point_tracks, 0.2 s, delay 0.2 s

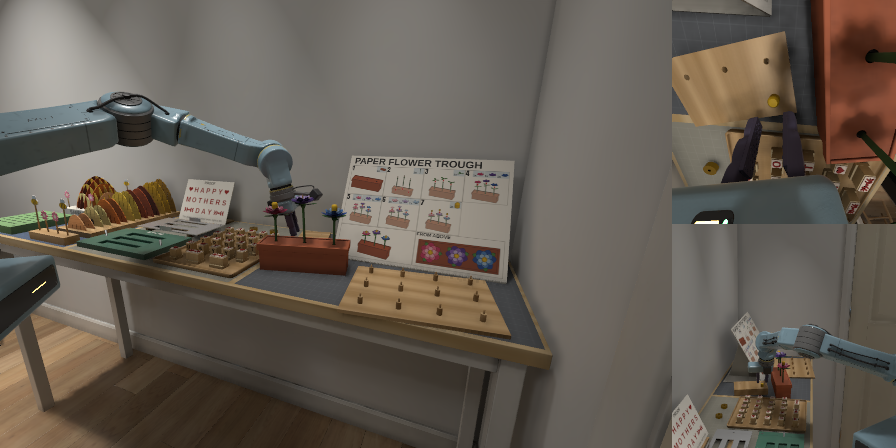R -115 19 820, 24 94 23, -9 26 -96, 26. Camera 1084, 2 -97 -26
0: (279.9, 186.6, 0.792)
1: (294.3, 227.5, 0.842)
2: (290.5, 232.4, 0.798)

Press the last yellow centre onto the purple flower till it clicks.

0: (283.9, 191.3, 0.794)
1: (298.1, 231.7, 0.845)
2: (294.5, 236.8, 0.801)
